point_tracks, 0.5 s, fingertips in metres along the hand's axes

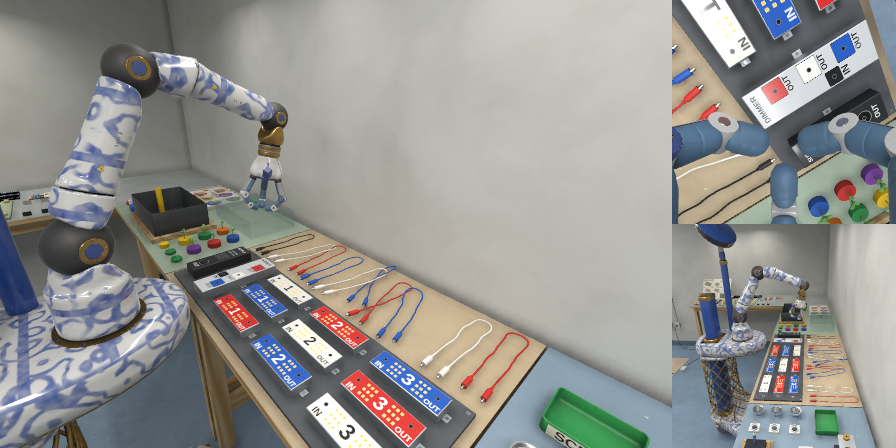R -209 -41 909, -19 95 24, -94 -25 25, 21, tips 0 -19 132, 16 9 132, -16 9 132. Base. Camera 538, 1 -93 -37
0: (266.2, 165.9, 0.881)
1: (267.0, 210.1, 0.904)
2: (254.0, 206.7, 0.915)
3 thumb: (0.000, -0.019, 0.132)
4 index: (0.016, 0.009, 0.132)
5 middle: (-0.016, 0.009, 0.132)
base: (0.000, 0.000, 0.000)

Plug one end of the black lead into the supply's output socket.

0: (266.9, 184.7, 1.005)
1: (263.3, 223.5, 1.018)
2: (251.8, 219.5, 1.028)
4 index: (0.016, 0.009, 0.133)
5 middle: (-0.016, 0.009, 0.133)
